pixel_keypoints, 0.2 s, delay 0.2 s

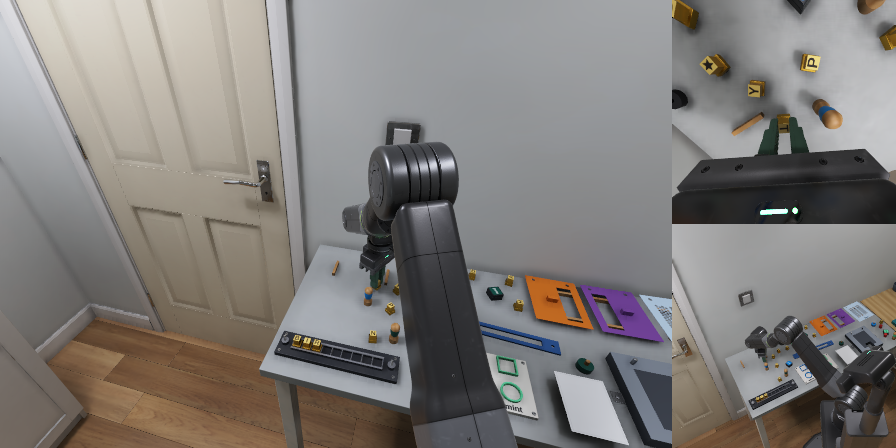R 117 164 947, 0 82 57, -68 42 -60, 14. Base. Camera 1506, 0 -82 -57

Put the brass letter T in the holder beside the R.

R540508431540560429534563442 B500500500
